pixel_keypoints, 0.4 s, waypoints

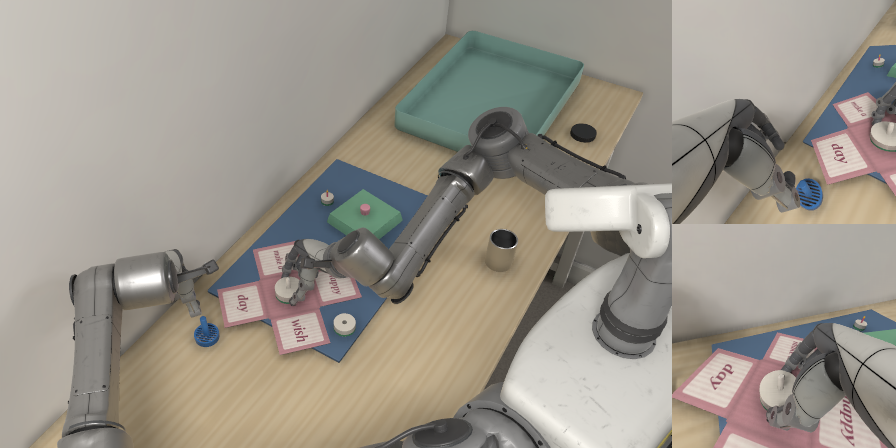R -91 120 1321, -46 71 54, -26 -69 68, 30, tips 13 17 134, 16 77 135, 7 48 67, -11 46 60. L -254 128 1202, 23 61 76, 41 65 -64, 19, tips 16 -26 122, 17 -75 123, 7 -47 81, -11 -43 72. Base. Camera 1850, -1 -70 -71

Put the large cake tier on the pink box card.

R480527500455607499450575502t500497500i500502500m500500501r500499501 L329548501360618499354592502t500500500i500500500m500500500r500500500 B500500500
